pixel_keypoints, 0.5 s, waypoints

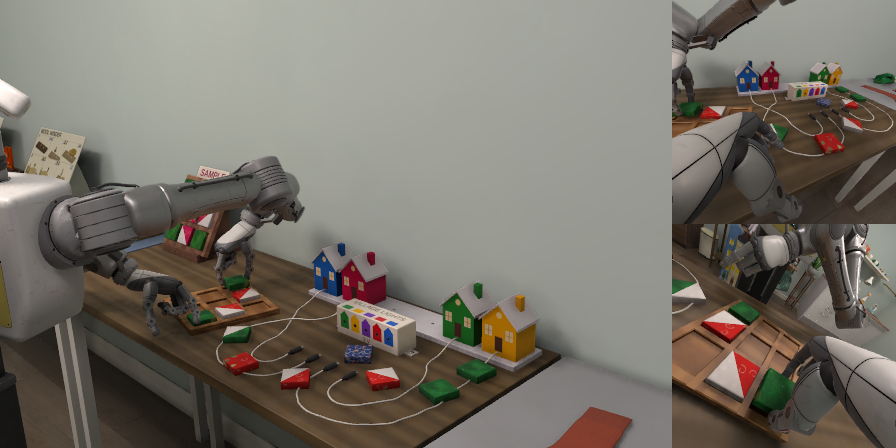R -265 141 1979, 4 96 29, -90 16 -41, 33, tips 13 18 134, 17 84 135, 7 48 68, -12 47 60. L -350 218 1653, 38 88 -27, -82 18 -55, 52, tips 11 -5 134, 17 -98 135, 7 -47 80, -11 -43 71. Base. Camera 745, -5 -96 -29

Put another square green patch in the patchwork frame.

R395521503405583502392587505t500515498i500486498m500500500r500499500 L323573500323653499356641501t500500500i500500500m500500499r500500499 B500500500
